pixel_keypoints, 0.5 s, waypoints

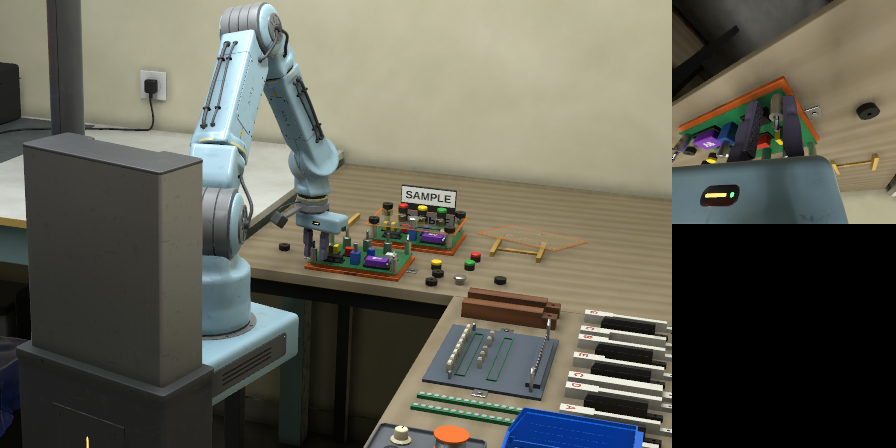R -52 55 2312, -3 95 30, -84 -19 50, 25. Base. Camera 775, 4 -95 -30

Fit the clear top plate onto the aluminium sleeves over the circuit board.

R477423496487509498468503497
